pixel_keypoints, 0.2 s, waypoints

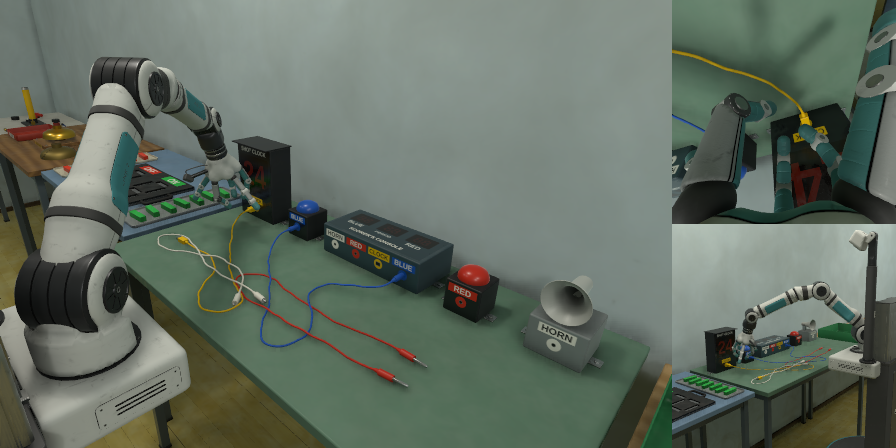R -307 -76 1331, 16 78 61, 42 -61 67, 40, tips 0 -28 147, 113 -37 129, 16 23 146, -17 22 146, -113 -37 129. Base. Camera 582, 2 -91 -41

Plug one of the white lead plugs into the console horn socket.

R385416470390478466407460468t500500500i500500500m500500500r500500500l501500501 B500500500
